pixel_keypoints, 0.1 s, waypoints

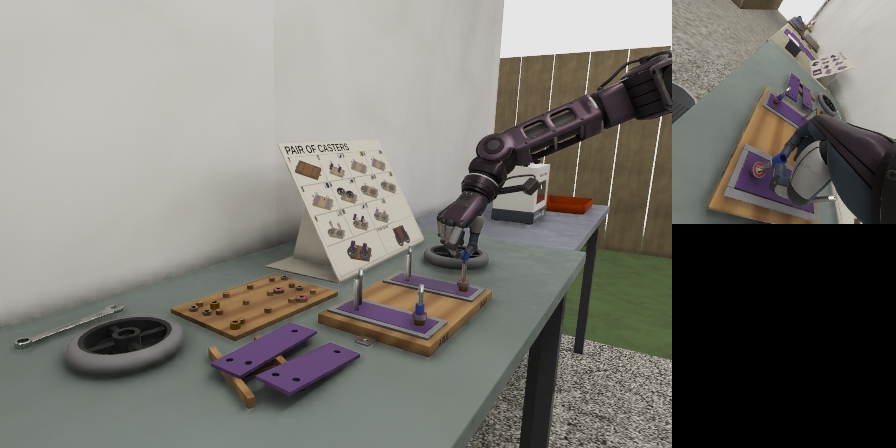R 220 60 815, -4 98 22, -77 11 -63, 3, tips 15 27 91, 15 47 92, 6 37 57, -8 34 50, -18 34 46. Base. Camera 307, 1 -98 -21

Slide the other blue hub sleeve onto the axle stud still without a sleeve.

R630452501626551499620554503t500502499i501498498m500500500r500499501l500500500 B500500500
